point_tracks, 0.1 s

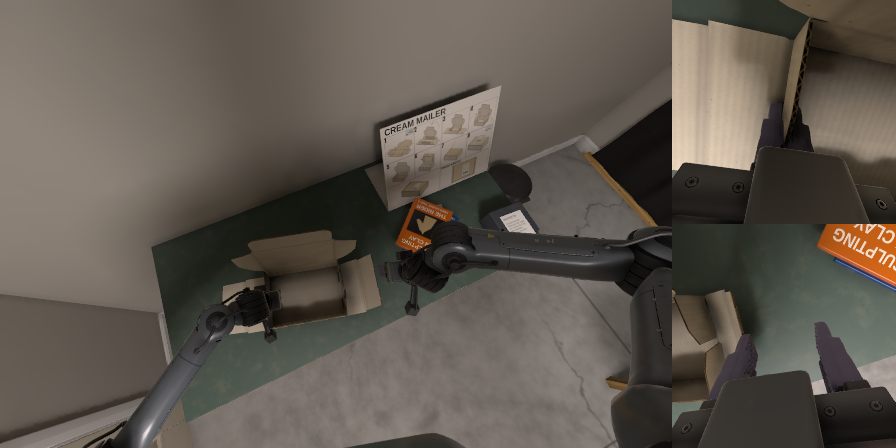R 161 124 758, -11 13 98, 98 -12 13, 60. L -202 230 841, -3 17 99, 98 -17 6, 7. Base. Head -8 68. Camera 883, 0 -37 -93
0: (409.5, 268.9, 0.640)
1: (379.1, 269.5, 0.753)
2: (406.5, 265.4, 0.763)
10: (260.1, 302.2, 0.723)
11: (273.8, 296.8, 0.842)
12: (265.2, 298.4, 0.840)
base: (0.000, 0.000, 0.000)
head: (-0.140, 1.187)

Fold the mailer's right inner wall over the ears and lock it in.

0: (408.8, 269.3, 0.643)
1: (379.1, 269.9, 0.757)
2: (406.4, 265.8, 0.766)
10: (260.9, 303.1, 0.732)
11: (273.5, 298.2, 0.851)
12: (267.0, 299.4, 0.850)
